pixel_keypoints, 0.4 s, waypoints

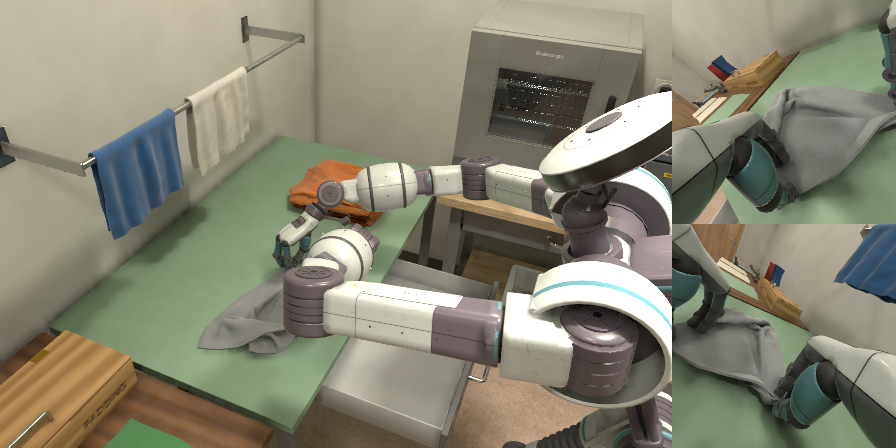R -144 125 1734, -20 86 47, -82 11 -56, 1, tips 22 39 154, 30 61 154, 8 60 154. L -56 254 1585, -3 83 56, 87 -25 41, 36, tips 21 -30 153, 30 -86 155, 6 -86 154. Base. Camera 1938, 1 -82 -57

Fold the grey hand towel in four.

R459511500454560499450561502t503533488i498480491m499491495 L479586501487632500471640502t500496500i500505500m500505500 B500500500
